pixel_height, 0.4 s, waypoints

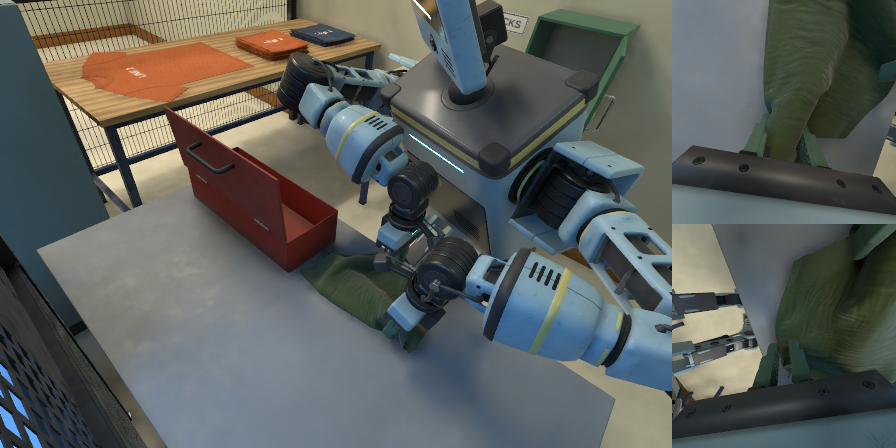R 170 584 554, 3 100 2, -70 4 -72, 16. L 154 594 404, -17 97 18, 70 -1 72, 36. Base. Camera 610, 4 66 75, 100 -7 0

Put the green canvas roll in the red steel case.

R390251055491500495509 L396323016500500500490 B500500500
